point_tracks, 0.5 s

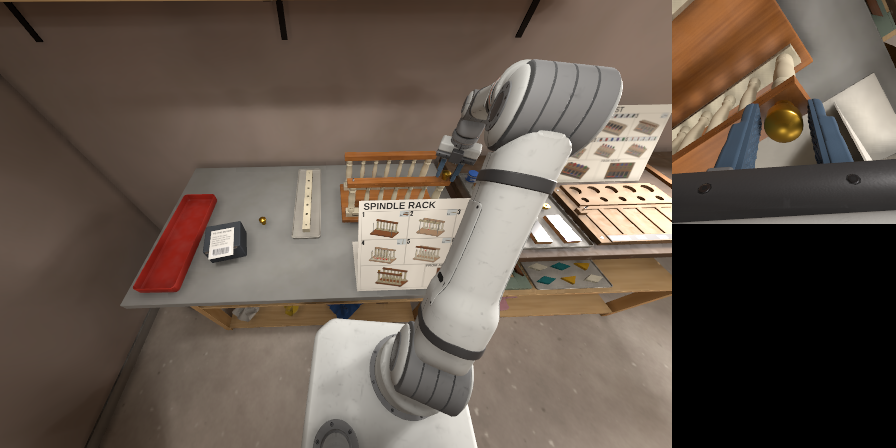R 368 -163 750, 0 61 79, 88 37 -29, 36. Base. Camera 706, 0 -62 -79
0: (460.9, 142.0, 0.656)
1: (436.4, 171.6, 0.758)
2: (453.6, 176.8, 0.742)
base: (0.000, 0.000, 0.000)

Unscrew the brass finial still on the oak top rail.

0: (460.7, 141.8, 0.656)
1: (442.7, 168.7, 0.768)
2: (447.4, 179.7, 0.733)
